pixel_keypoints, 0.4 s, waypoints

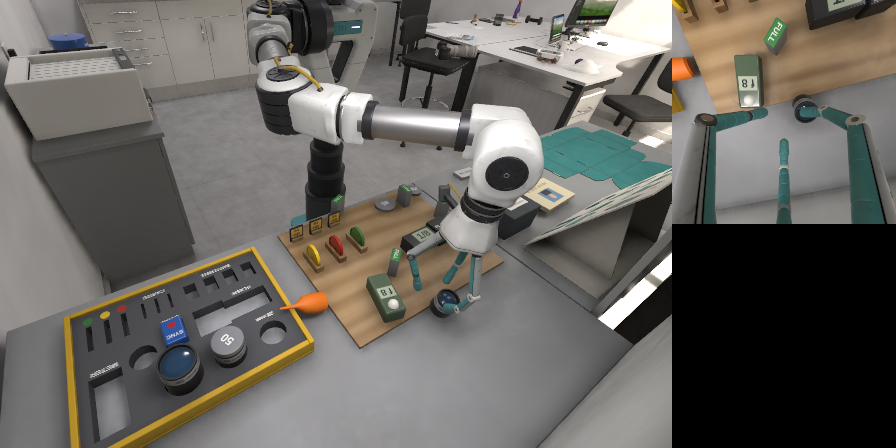R 191 124 633, -9 71 70, 97 21 -9, 56, tips 0 -35 199, 30 17 200, -30 17 199. Base. Camera 598, 5 -76 -65

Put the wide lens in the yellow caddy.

R641543553597593548639609546t500500500i500500500m500500500 B500500500
